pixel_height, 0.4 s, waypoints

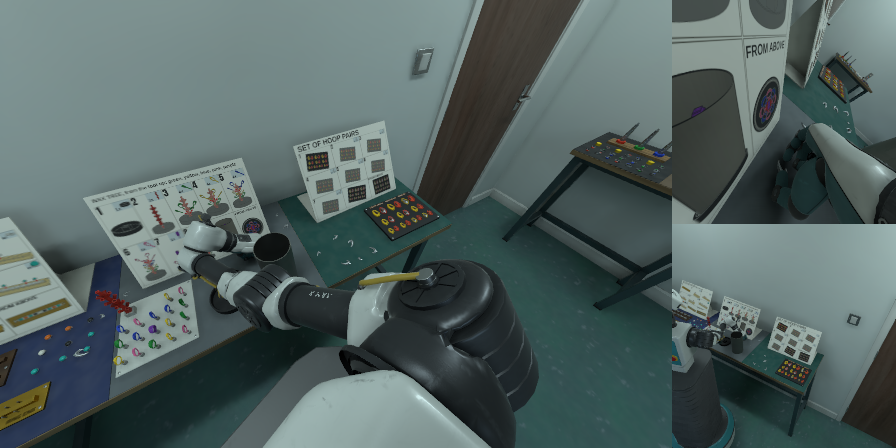R -277 662 456, 1 100 0, 83 0 56, 6, tips 17 32 106, 18 62 108, 6 44 74, -10 40 66, -21 39 60. Base. Head -48 47. Camera 664, 0 74 68, 100 -1 0

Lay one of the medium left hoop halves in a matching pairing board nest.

R256255000500500500500t500500500i500500500m500500500r500500500l501500499 B500500500
